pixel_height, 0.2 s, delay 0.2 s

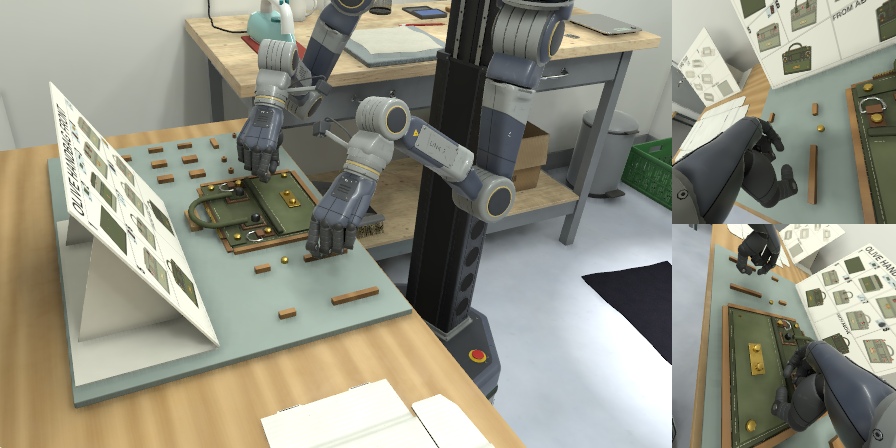R -111 591 1061, 0 100 0, -23 0 -97, 7, tips 18 31 107, 18 62 108, 7 44 74, -10 40 66, -21 39 60. L 14 594 820, -1 100 -1, 56 2 83, 11, tips 18 -28 107, 18 -66 108, 7 -44 74, -9 -40 66, -21 -39 60. Base. Camera 640, 2 55 84, 100 -4 0

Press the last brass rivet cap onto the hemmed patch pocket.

R238152061501521500501t500499500i500499500m500500500l500500500 L292251036498475501499t500500500i500500500m500500499r500500499l500500499 B500500500
